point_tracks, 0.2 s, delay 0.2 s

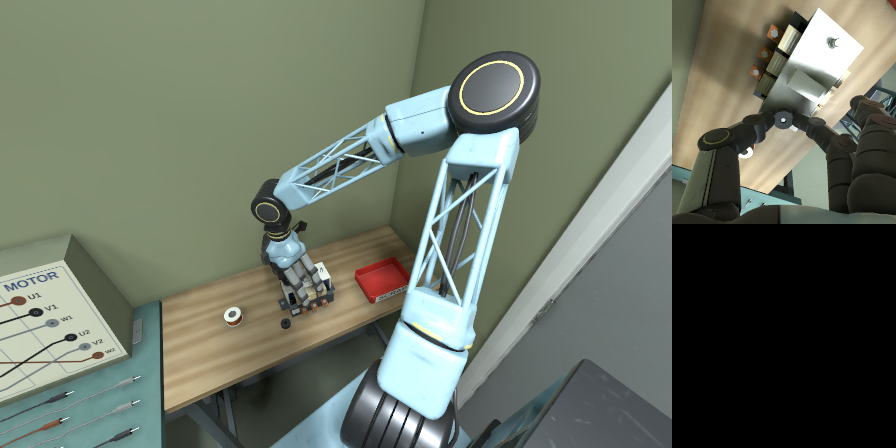R -142 159 845, 1 76 65, 81 38 -45, 22, tips 0 -25 176, 30 95 176, 0 21 178, -30 95 176. Camera 1648, 0 -75 -66
0: (281.1, 248.4, 0.767)
1: (281.4, 273.8, 0.855)
2: (291.8, 280.5, 0.836)
3: (0.000, -0.025, 0.176)
4: (0.030, 0.095, 0.176)
5: (0.000, 0.021, 0.178)
6: (-0.030, 0.095, 0.176)

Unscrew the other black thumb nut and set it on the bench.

0: (280.9, 248.6, 0.765)
1: (281.1, 273.5, 0.855)
2: (291.5, 281.6, 0.832)
3: (0.000, -0.027, 0.176)
4: (0.030, 0.094, 0.176)
5: (0.000, 0.023, 0.178)
6: (-0.030, 0.095, 0.177)
